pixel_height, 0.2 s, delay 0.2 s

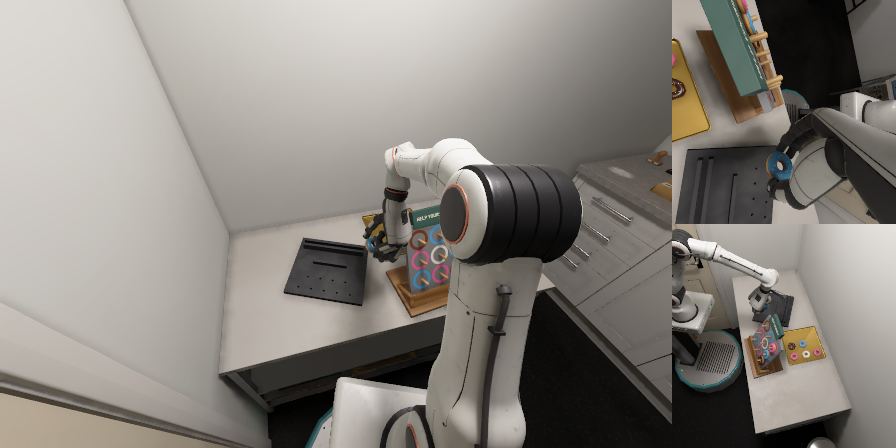R 127 619 533, -53 84 15, 55 47 -69, 49, tips 22 31 177, 33 101 178, 8 101 178, -14 58 89, -30 56 80. Base. Head 8 45. Camera 848, 0 70 71, 100 0 0

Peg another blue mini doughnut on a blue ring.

R392248252500532516497t499502499i500499500m500499500r500500500l501500500 B500500500
